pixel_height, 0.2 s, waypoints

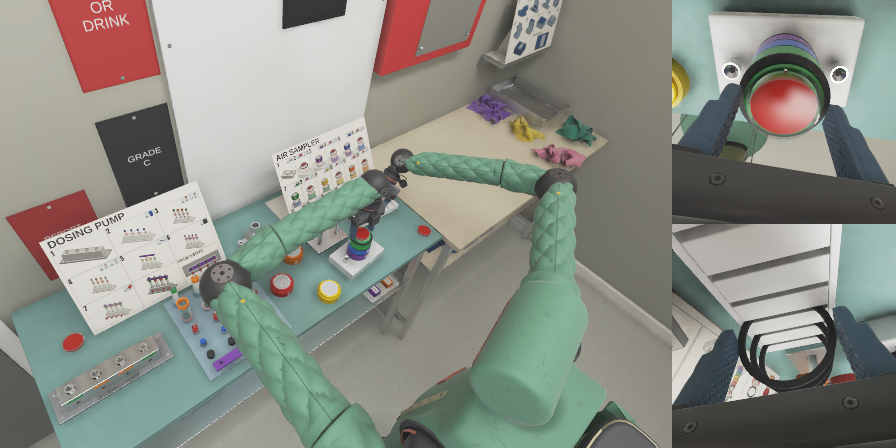R 263 1105 1074, -45 82 -35, 62 0 -78, 75. L 210 1006 861, 0 100 0, 82 0 58, 67. Base. Camera 1152, 9 75 66, 99 -12 0

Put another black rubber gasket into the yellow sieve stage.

R369203057500500500496 L362229157 B500500500
